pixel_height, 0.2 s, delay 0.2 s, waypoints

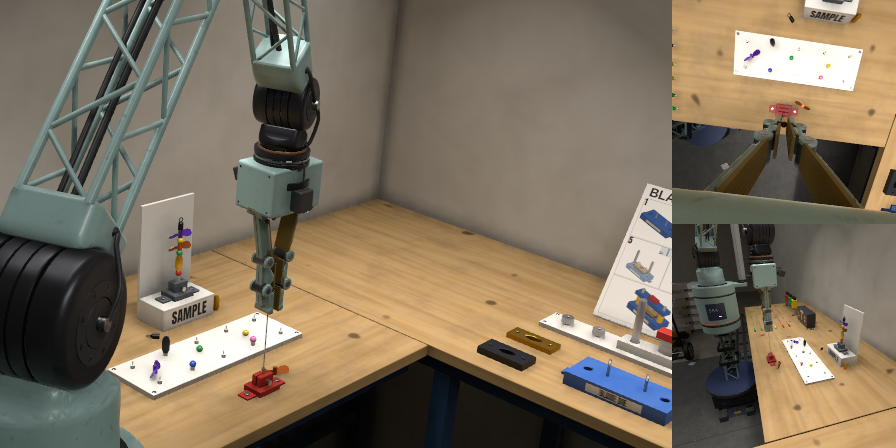R -39 766 1706, -1 100 1, 65 0 76, 10. Base. Camera 940, 3 34 94, 100 -9 0

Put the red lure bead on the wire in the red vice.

R268300166500500500490 B501500500
